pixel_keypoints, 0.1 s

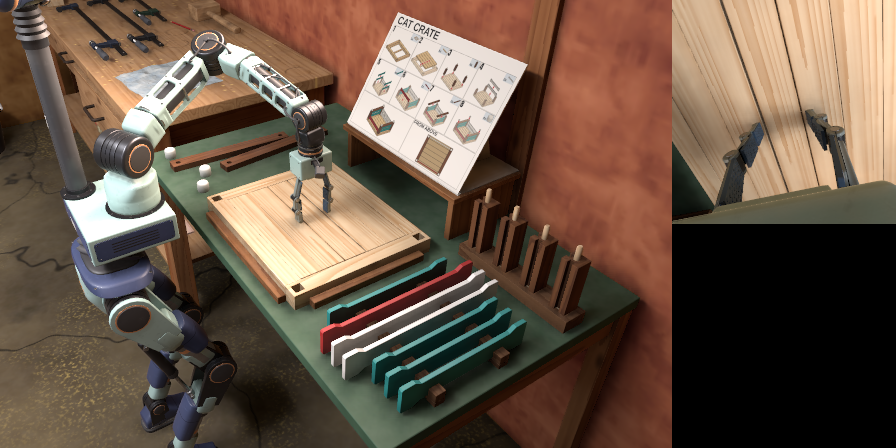R -63 -38 1653, 1 81 59, -84 33 -44, 76. Base. Camera 1001, 0 -81 -58

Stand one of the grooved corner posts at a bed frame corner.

R475421499 B500500500
